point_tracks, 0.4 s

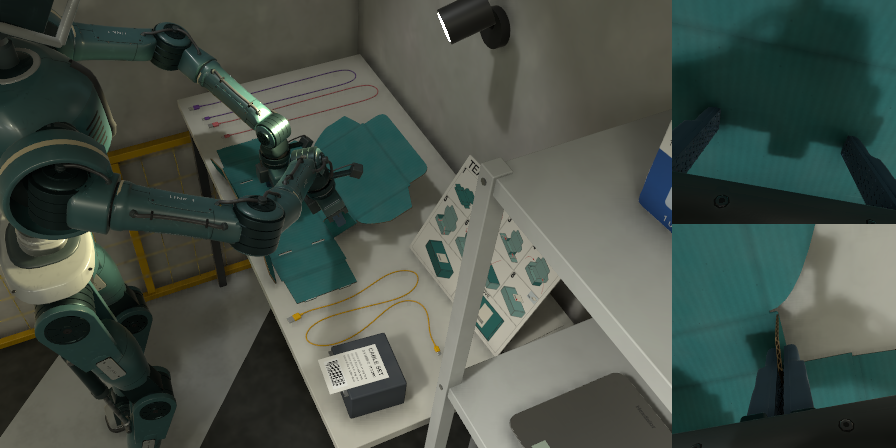R 7 -11 1637, 31 53 79, 43 66 -62, 3. L -136 -62 1743, 0 68 73, 39 68 -63, 110. Base. Camera 2072, 0 -68 -73
0: (320.6, 187.4, 1.542)
1: (335.8, 214.6, 1.644)
2: (340.2, 221.4, 1.630)
10: (274.8, 159.8, 1.654)
11: (287.3, 215.3, 1.702)
12: (268.9, 179.7, 1.783)
base: (0.000, 0.000, 0.000)

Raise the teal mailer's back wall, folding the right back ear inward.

0: (302.7, 195.4, 1.539)
1: (317.3, 222.2, 1.642)
2: (321.8, 229.2, 1.627)
10: (275.2, 163.3, 1.665)
11: (288.5, 218.0, 1.714)
12: (268.8, 182.6, 1.794)
